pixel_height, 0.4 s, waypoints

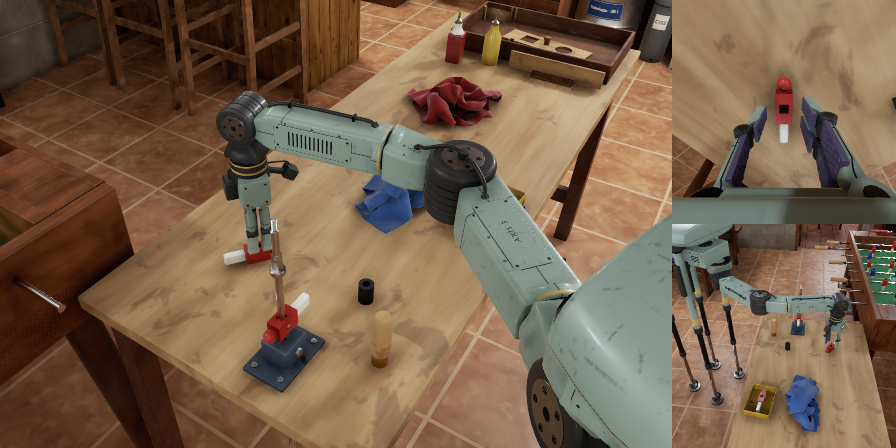R -149 745 863, 0 100 0, 34 0 -94, 44. Base. Camera 806, 0 64 77, 100 0 0

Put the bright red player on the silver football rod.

R257248024500500500496 B500500500
